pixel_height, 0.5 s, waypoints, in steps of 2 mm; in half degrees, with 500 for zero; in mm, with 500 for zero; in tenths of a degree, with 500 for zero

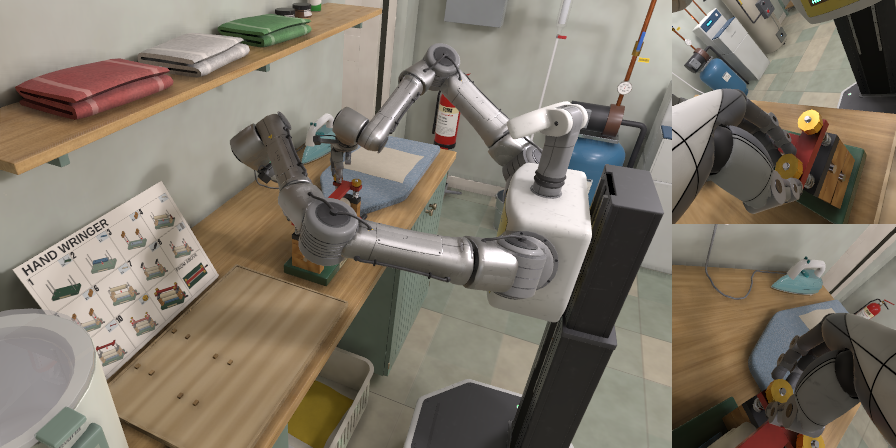R 24 690 1336, 1 100 1, -9 0 100, 23, tips 15 31 134, 26 71 135, 7 70 135, -11 47 60. L -83 689 1111, 0 100 -1, -91 0 -42, 23, tips 15 -31 134, 25 -71 136, 7 -70 136, -11 -47 60. Base. Camera 1747, 1 54 84, 100 -3 0

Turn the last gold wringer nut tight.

R337175529500387500506t500497500i500503500m500503499r500500500 L296214529500387501508t499503500i499495500m500496499r500501500 B500500500
